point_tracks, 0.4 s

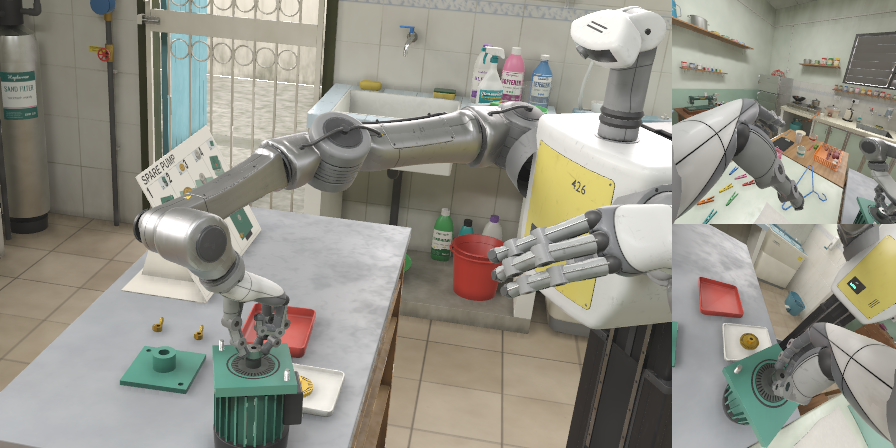R -126 184 1225, -6 93 37, 78 -18 59, 17, tips 16 34 134, 26 67 135, 6 68 135, -11 44 66. L 199 41 807, -71 39 59, 66 9 74, 104, tips 9 10 133, 25 -112 135, 7 -113 135, -11 -113 131. Base. Camera 818, 6 -92 -38
0: (253.8, 273.1, 1.181)
1: (241.5, 348.3, 1.214)
2: (262.0, 341.7, 1.236)
3: (0.016, 0.034, 0.134)
4: (0.026, 0.067, 0.135)
5: (0.006, 0.068, 0.135)
6: (-0.011, 0.044, 0.066)
10: (648.1, 217.6, 0.736)
11: (563.3, 267.8, 0.853)
12: (503.3, 260.7, 0.761)
13: (0.009, 0.010, 0.133)
14: (0.025, -0.112, 0.135)
15: (0.007, -0.113, 0.135)
16: (-0.011, -0.113, 0.131)
base: (0.000, 0.000, 0.000)

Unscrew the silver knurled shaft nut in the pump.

0: (255.2, 272.4, 1.180)
1: (252.2, 347.7, 1.215)
2: (253.3, 340.2, 1.236)
3: (0.018, 0.052, 0.129)
4: (0.025, 0.060, 0.133)
5: (0.006, 0.060, 0.132)
6: (-0.011, 0.046, 0.061)
10: (647.3, 216.6, 0.737)
11: (562.6, 266.9, 0.853)
12: (502.6, 259.7, 0.762)
